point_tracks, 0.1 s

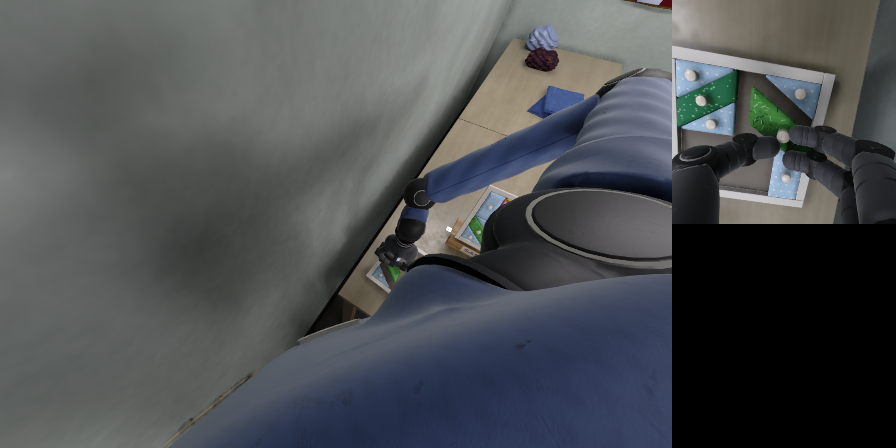R 215 146 933, 1 53 85, -83 -47 30, 5, tips 0 -16 159, 15 14 160, -15 9 160. Base. Head -30 58. Camera 929, 0 -53 -85
0: (399.3, 247.7, 0.831)
1: (395.5, 263.7, 0.930)
2: (389.4, 260.2, 0.937)
3: (0.000, -0.016, 0.159)
4: (0.015, 0.014, 0.160)
5: (-0.015, 0.009, 0.160)
base: (0.000, 0.000, 0.000)
head: (-0.524, 1.008)

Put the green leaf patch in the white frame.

0: (397.3, 252.1, 0.834)
1: (393.3, 267.7, 0.933)
2: (387.8, 264.3, 0.940)
3: (0.000, -0.015, 0.158)
4: (0.015, 0.013, 0.160)
5: (-0.015, 0.010, 0.160)
